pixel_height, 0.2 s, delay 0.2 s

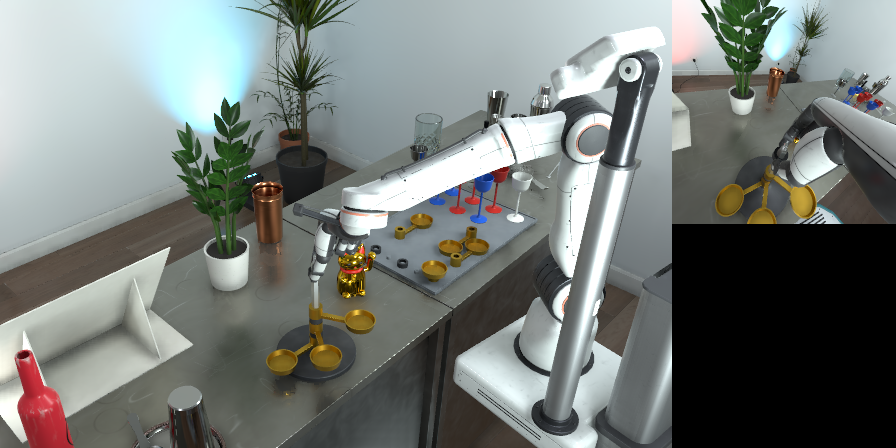R -41 865 1219, -31 95 3, 3 -2 100, 12, tips 21 44 176, 22 89 178, 9 64 89, -15 61 79, -31 59 72. Base. Camera 1115, 0 53 85, 100 0 0

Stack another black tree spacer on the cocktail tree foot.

R316283204500500510488t501521494i503480494m500500500r500500500l501499500 B500500500
